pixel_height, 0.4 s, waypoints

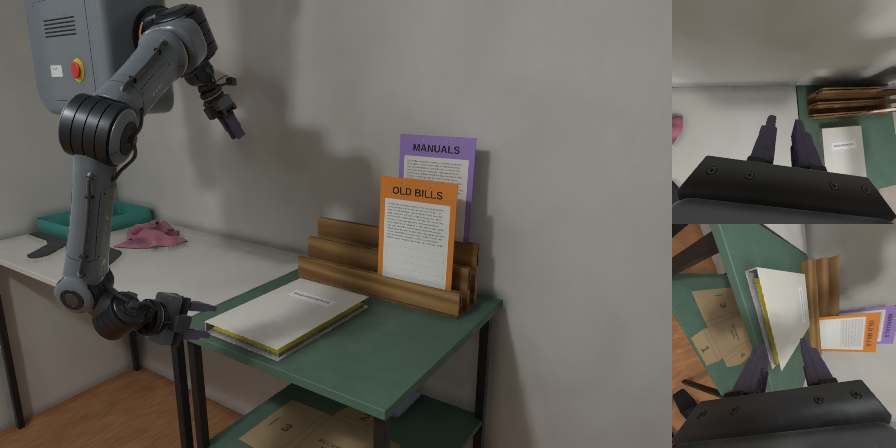R -282 494 1051, 54 40 74, 24 -92 32, 45. L -305 169 1678, 43 87 25, 64 -10 -76, 24. Base. Camera 595, 0 26 96, 100 1 0

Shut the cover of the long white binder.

done
